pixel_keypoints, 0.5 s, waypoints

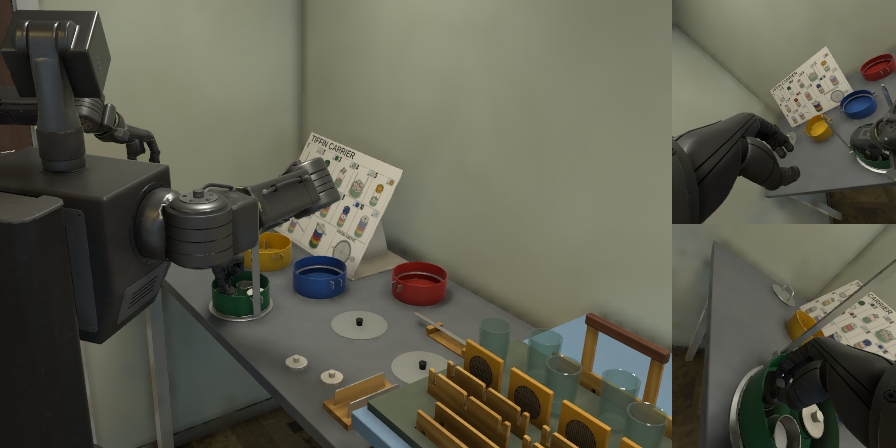R -256 139 1670, 0 88 47, 15 -47 87, 8, tips 13 29 104, 20 49 106, 6 50 106, -8 35 51, -18 33 46. L -401 -118 1535, 9 84 53, -52 50 -70, 19, tips 13 -23 104, 20 -55 106, 6 -55 105, -8 -34 55, -18 -33 50. Base. Camera 820, 2 -93 -38

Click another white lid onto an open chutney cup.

R385520500388592502390585498t500504499i499497499m500497499r500500500l500500500 L297338500303423499318408502t500500500m500499500r500500499l500500499 B500500500
